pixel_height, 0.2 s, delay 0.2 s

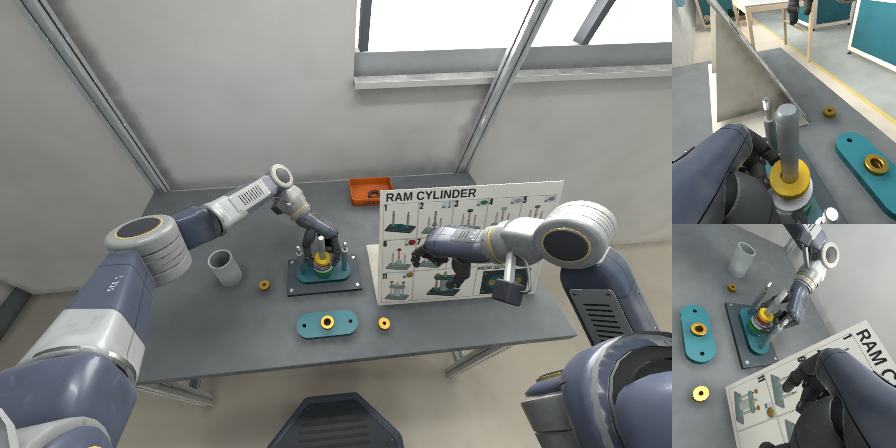R 193 455 254, 0 100 0, -77 0 64, 37, tips 15 11 124, 15 83 126, 6 43 74, -10 40 66, -21 39 60. L -35 581 358, 0 84 -54, -100 0 -1, 28, tips 15 -17 124, 15 -76 126, 6 -44 71, -10 -40 62, -21 -39 56. Base. Head -5 50. Camera 648, 0 77 64, 100 0 0

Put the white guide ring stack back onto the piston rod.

R432272192500500500501t500500500m500500500r500500500l500500500 L322261068500500500485t500492499i501510499m500500496r500500496l500500497 B500500500
